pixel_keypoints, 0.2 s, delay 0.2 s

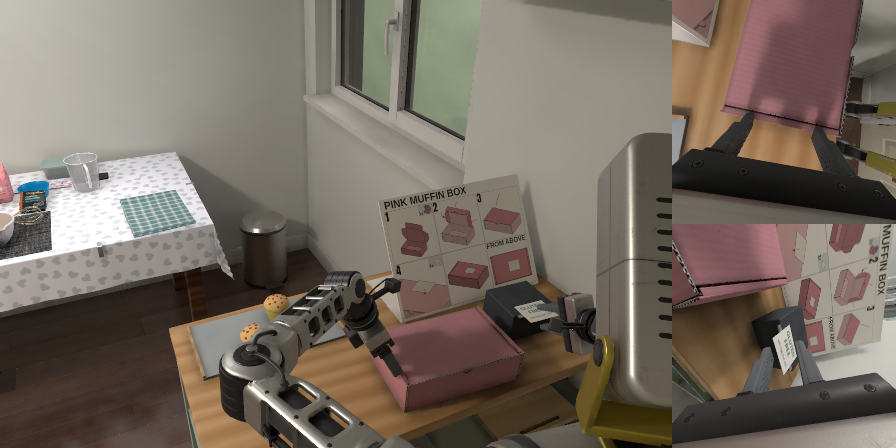R 450 199 1138, -29 4 96, -16 -99 -1, 32. L 101 264 1072, 41 71 57, 35 45 -82, 81. Base. Camera 1711, 0 -88 -48

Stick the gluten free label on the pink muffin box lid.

R745650510706656509702620509 L527646505560727502538676507 B500500500
